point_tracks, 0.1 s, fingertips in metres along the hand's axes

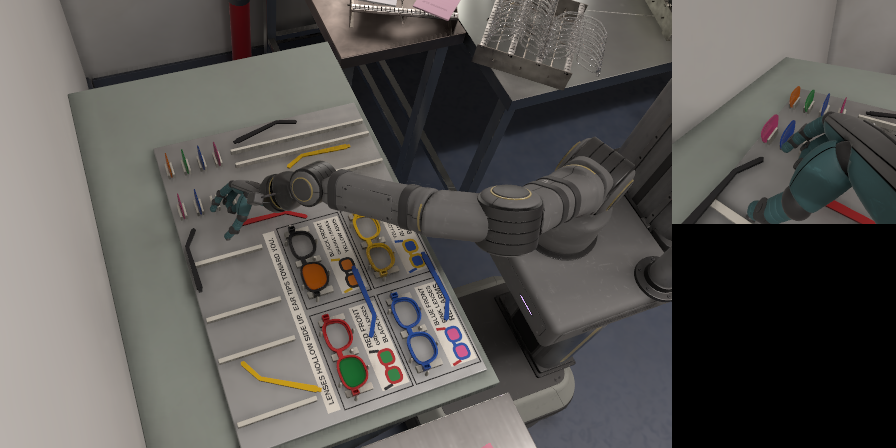R -205 -7 1173, -60 71 37, -46 -69 56, 40, tips 13 3 104, 13 75 106, 5 36 62. Base. Camera 1088, 9 -52 -85
0: (258.3, 169.8, 1.129)
1: (227.0, 230.7, 1.156)
2: (214.7, 207.8, 1.190)
3 thumb: (0.013, 0.003, 0.104)
4 index: (0.013, 0.075, 0.106)
5 middle: (0.005, 0.036, 0.062)
base: (0.000, 0.000, 0.000)

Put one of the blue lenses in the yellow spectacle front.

0: (255.8, 153.7, 1.169)
1: (214.3, 207.2, 1.185)
2: (204.7, 184.0, 1.218)
3 thumb: (0.013, 0.004, 0.104)
5 middle: (0.005, 0.037, 0.062)
